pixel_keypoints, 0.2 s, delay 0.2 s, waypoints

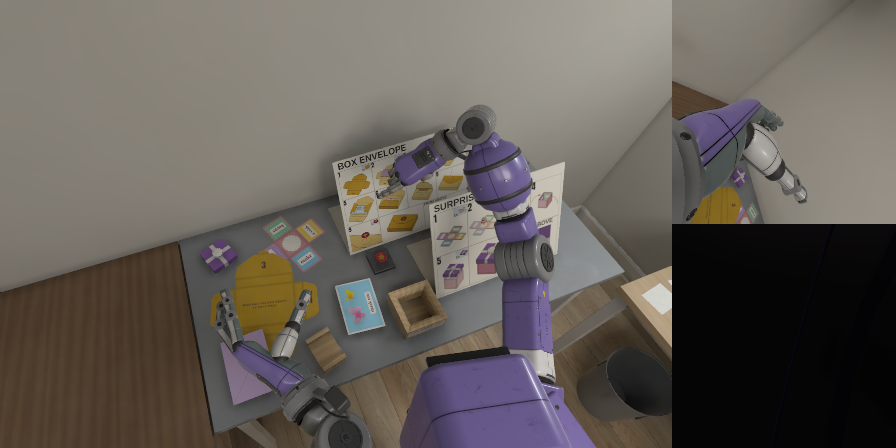R 155 -87 938, -16 28 95, -89 37 -26, 72, tips 15 -12 123, 15 106 124, 6 44 74, -10 40 66. L -103 109 596, -2 -81 59, 100 -1 1, 96, tips 15 12 123, 21 -106 124, 4 -106 125, -13 -107 122. Base. Camera 1080, 0 -56 -83

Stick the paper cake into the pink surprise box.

R583411500582433500548453500t500500500i501500500m500499500r500500500 L422734499469607500390609500 B501458504
